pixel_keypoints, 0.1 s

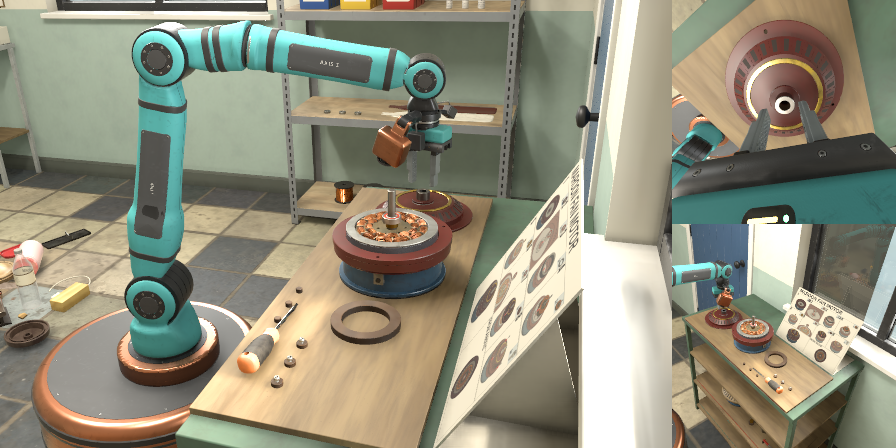R 191 -100 1459, 3 91 41, 82 21 -53, 41. Base. Camera 620, -4 -91 -41

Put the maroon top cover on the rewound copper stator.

R586364504573438504598446504 B500500500
